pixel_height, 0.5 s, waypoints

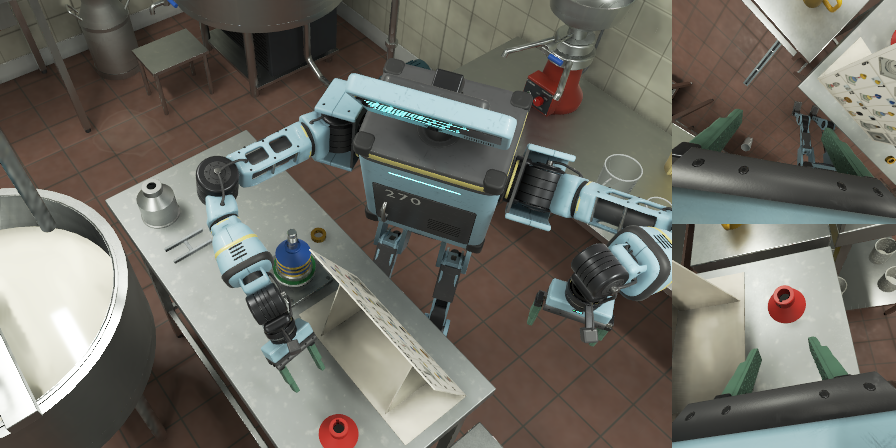R -52 1308 569, 40 82 -42, -73 1 -68, 66. L 456 1078 569, 0 100 0, -93 0 37, 110. Base. Camera 1411, 1 79 61, 100 -1 0

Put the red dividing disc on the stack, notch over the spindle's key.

R336414091499500500500 L561327334 B500500500
